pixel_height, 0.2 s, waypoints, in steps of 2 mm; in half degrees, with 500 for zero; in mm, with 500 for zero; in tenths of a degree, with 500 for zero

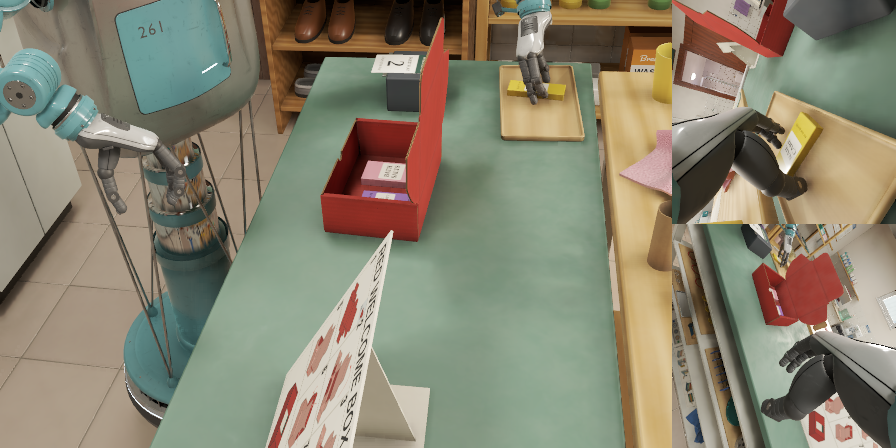R -320 659 919, 7 97 -25, 96 0 29, 56, tips 15 11 124, 21 82 125, 4 82 125. L 352 810 1436, 34 92 -18, 37 5 93, 69, tips 14 -9 124, 22 -103 125, 4 -83 125. Base. Camera 1690, -5 62 78, 100 7 0

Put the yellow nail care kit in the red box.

R145198515500500500501t500500500i500500500m500500500 L541085440500500500493t501496500i500500500m500505500 B500500500
